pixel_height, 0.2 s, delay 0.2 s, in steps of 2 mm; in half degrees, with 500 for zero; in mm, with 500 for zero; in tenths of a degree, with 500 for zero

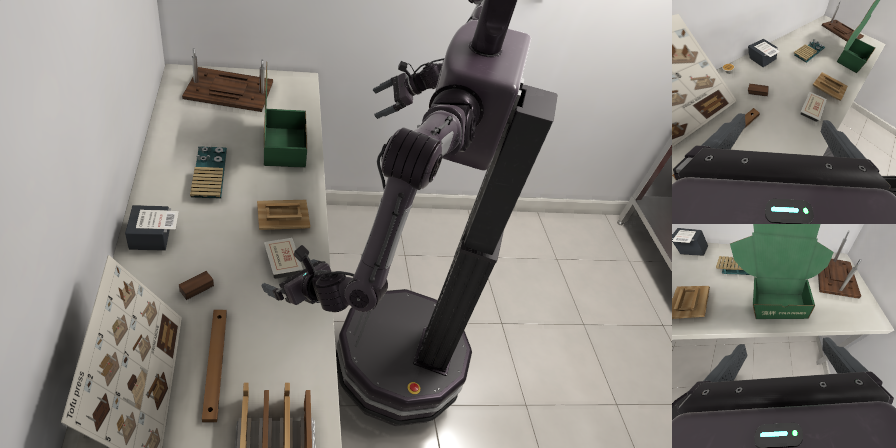R 263 1133 1684, -77 63 9, -3 -17 98, 110. L -1 1085 865, -47 60 65, 78 -7 63, 110. Base. Camera 2180, 8 72 69, 99 -10 0

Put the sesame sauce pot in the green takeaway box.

R377101524500500500500 L287275547500500500500 B471613468
